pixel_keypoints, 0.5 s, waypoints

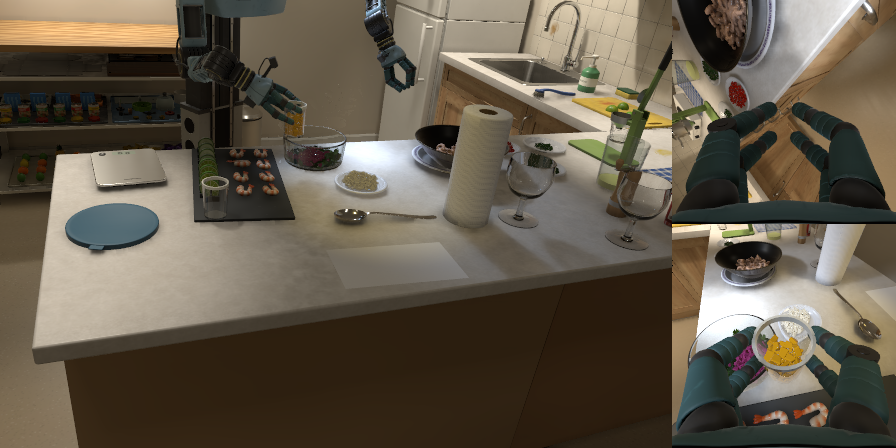R -112 -298 1542, 81 49 31, 5 48 -88, 50, tips 19 -33 131, 19 33 131, -19 32 131, -19 -32 131. L 233 -466 1958, 44 88 17, -76 26 60, 15, tips 19 16 131, 19 -15 131, -19 -16 131, -19 15 131. Base. Camera 1570, 9 -88 -47

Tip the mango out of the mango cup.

R419294503458325502459335511t500507499i500489498m500491498r500509498 L553242500t500500500i500500500m500500500r500500500 B500500500
